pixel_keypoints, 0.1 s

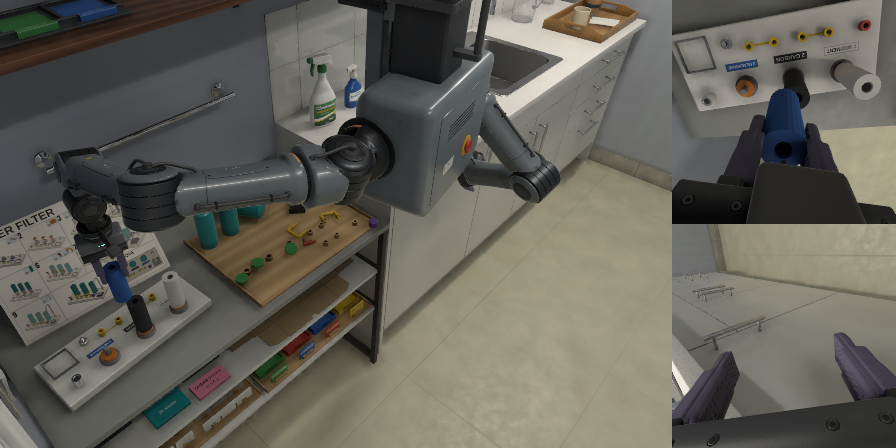R 488 -172 1818, 43 16 89, -36 93 1, 94. L -511 113 1196, 1 76 65, 86 -34 39, 38. Base. Camera 1118, 0 -76 -65

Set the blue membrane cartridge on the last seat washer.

R631412500 L246540480274592481251604482 B500500500
